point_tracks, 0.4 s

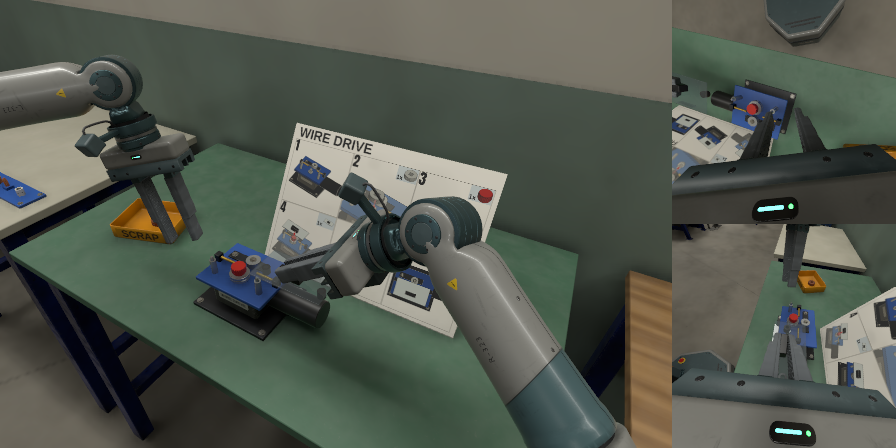R -70 69 608, -71 24 67, 50 -50 71, 13. L -268 16 707, 21 86 47, -97 11 24, 39. Base. Camera 1445, 2 -80 -60
0: (346.4, 253.7, 0.528)
1: (282.3, 275.3, 0.597)
2: (294.9, 262.7, 0.620)
10: (152.4, 169.0, 0.650)
11: (167.0, 233.8, 0.714)
12: (196.6, 230.3, 0.700)
base: (0.000, 0.000, 0.000)

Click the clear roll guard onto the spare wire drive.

0: (282.3, 227.5, 0.577)
1: (232.6, 247.8, 0.650)
2: (241.0, 241.0, 0.665)
10: (109.3, 162.9, 0.658)
11: (135.4, 230.2, 0.711)
12: (166.0, 216.9, 0.710)
